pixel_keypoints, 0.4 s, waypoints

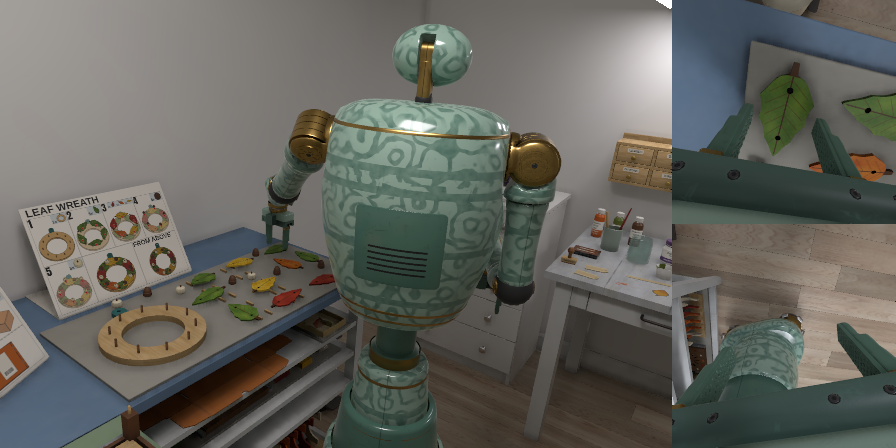R 424 248 1595, -6 94 33, 97 14 -22, 110. L -207 66 1858, -6 94 33, 79 24 -56, 65. Base. Camera 1530, 6 -94 -33

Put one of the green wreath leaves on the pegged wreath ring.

R644566500 L441484503449536503432527502 B500500500
